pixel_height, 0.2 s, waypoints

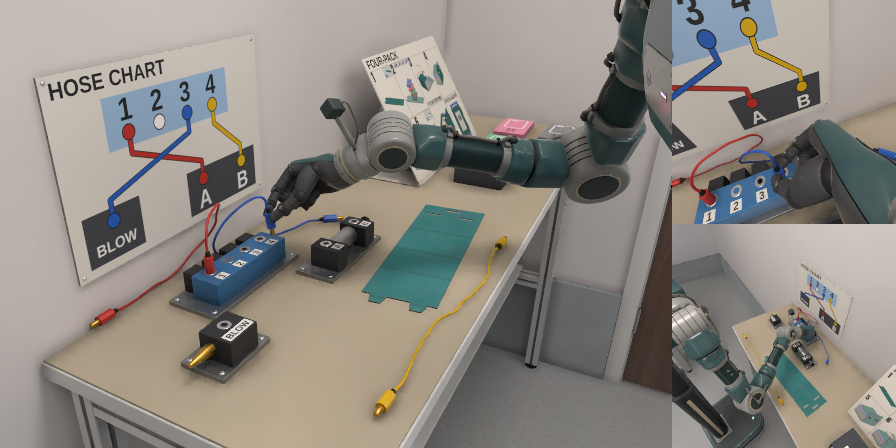R -103 389 867, -65 67 -36, -46 3 89, 1, tips 16 36 123, 16 59 125, 7 45 63, -10 43 55, -22 42 50. Base. Camera 488, 0 43 90, 100 0 0

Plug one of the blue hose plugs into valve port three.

R272211100500500500499t501512496i502487495m500500500r500500501l500500500 B500500500
